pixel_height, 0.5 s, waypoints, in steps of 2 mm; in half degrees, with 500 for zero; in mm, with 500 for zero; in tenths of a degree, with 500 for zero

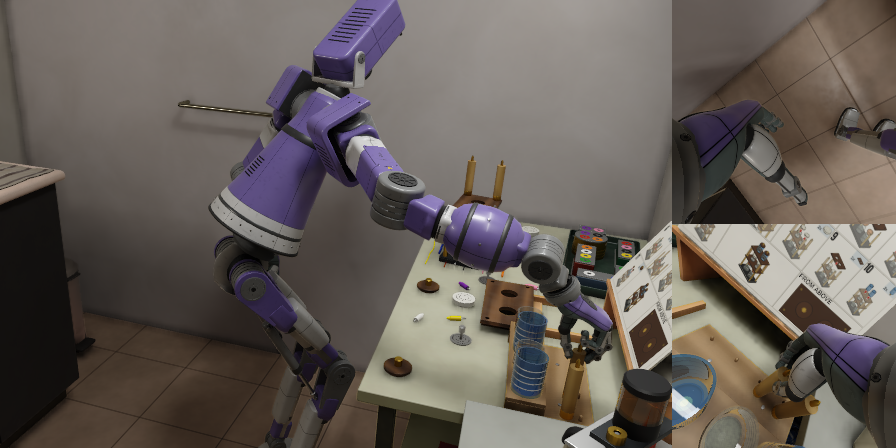R 495 638 1004, 0 100 0, 99 0 -10, 17, tips 15 29 124, 24 61 125, 6 61 125, -10 41 61. L -199 1027 1923, -25 59 -76, -7 -80 -60, 96, tips 15 12 123, 21 -106 124, 4 -106 125, -13 -107 122. Base. Camera 1512, 2 37 93, 100 -5 0

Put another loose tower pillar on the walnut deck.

R580346444500500500485t502516495i498491497m499491497r500500497 B500500500
